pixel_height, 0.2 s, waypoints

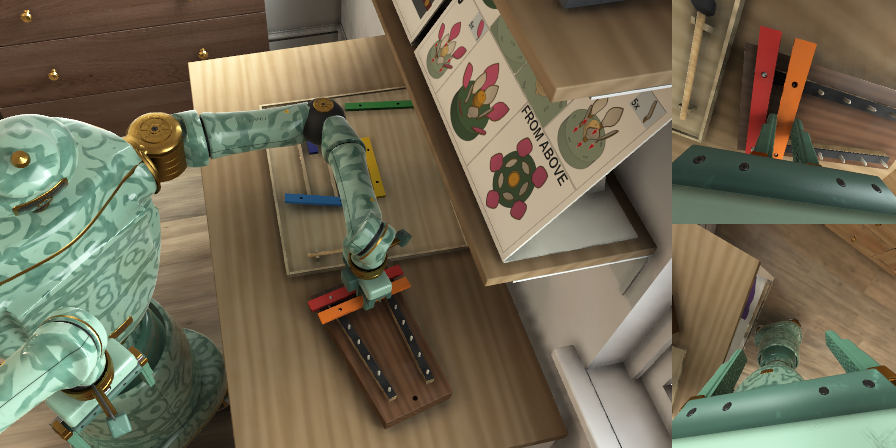R -315 916 327, 0 100 0, -61 0 -79, 110. L 54 1134 629, 0 100 0, 42 0 -91, 21. Base. Camera 1206, 0 82 58, 100 0 0

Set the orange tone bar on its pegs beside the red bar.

L364299063500500500479 B500500500
